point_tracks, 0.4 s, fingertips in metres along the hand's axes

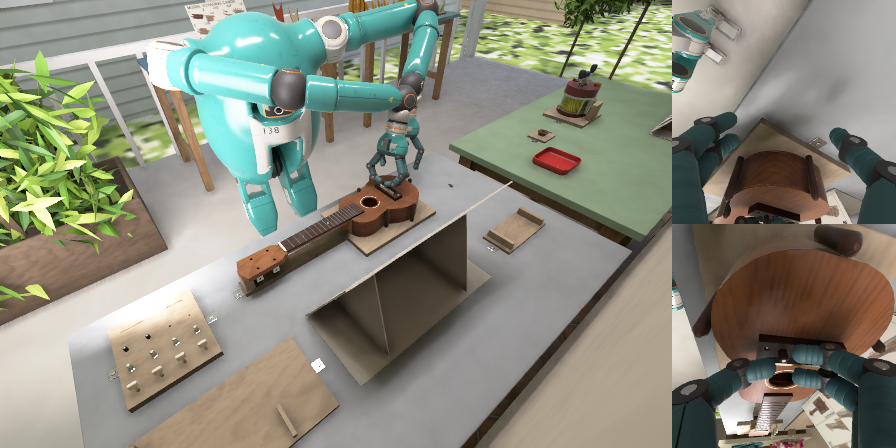R 138 -113 943, -17 92 35, 80 33 -50, 13, tips 0 -16 129, 12 15 131, -12 14 131. L 209 -200 1067, -5 89 46, 95 18 -24, 89, tips 0 54 145, 12 -53 147, -12 -53 147. Base. Camera 646, -3 -73 -68
0: (392.1, 142.4, 0.901)
1: (377.7, 182.6, 0.951)
2: (387.6, 185.8, 0.935)
3 thumb: (0.000, -0.016, 0.129)
4 index: (0.012, 0.015, 0.131)
5 middle: (-0.012, 0.014, 0.131)
10: (404.1, 124.5, 1.012)
11: (415.5, 164.3, 1.054)
12: (382.2, 159.8, 1.080)
13 thumb: (0.000, 0.054, 0.145)
14 index: (0.012, -0.053, 0.147)
15 middle: (-0.012, -0.053, 0.147)
base: (0.000, 0.000, 0.000)

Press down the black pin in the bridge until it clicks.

0: (390.9, 139.6, 0.881)
1: (378.2, 179.4, 0.946)
2: (388.2, 182.9, 0.929)
10: (404.1, 124.4, 1.012)
11: (415.4, 164.2, 1.054)
12: (382.1, 159.7, 1.080)
